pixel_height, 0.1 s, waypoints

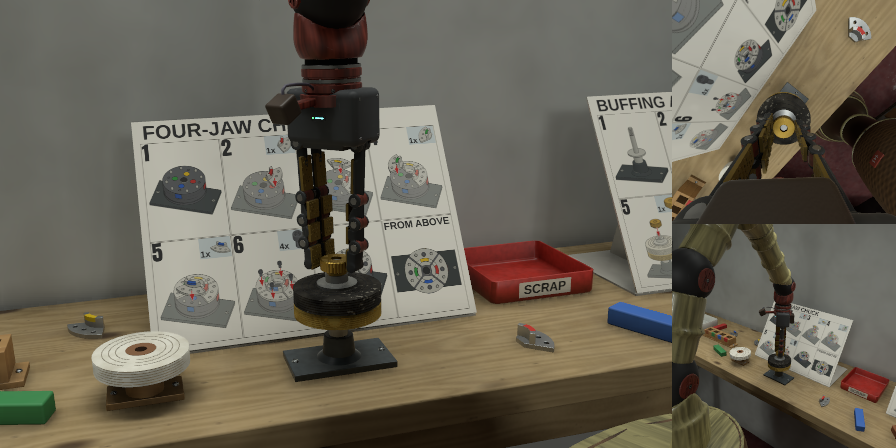R -6 244 794, 0 100 0, 82 0 -57, 34. Camera 381, -1 26 97, 100 3 0

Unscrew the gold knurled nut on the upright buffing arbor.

R337249137500426500490
